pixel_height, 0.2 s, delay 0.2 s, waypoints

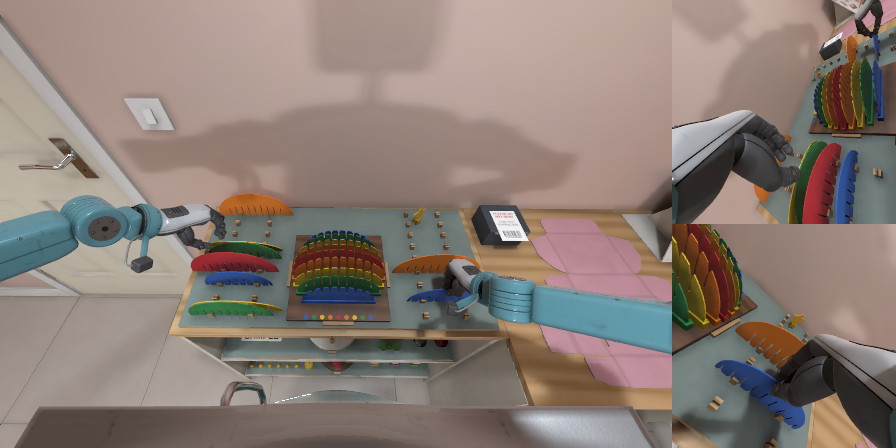R 284 635 288, -1 100 0, 2 0 100, 0, tips 15 40 124, 21 52 126, 4 53 124. L -283 511 355, 9 99 10, -65 14 -75, 19, tips 15 -29 124, 21 -64 125, 4 -64 126. Base. Head 0 52. Camera 726, 0 79 62, 100 0 0

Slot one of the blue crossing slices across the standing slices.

R453282125501499500501t501510497i500493497m500498499 L212238214500498500500t500500500i500500500m500500500 B500500500 E499500
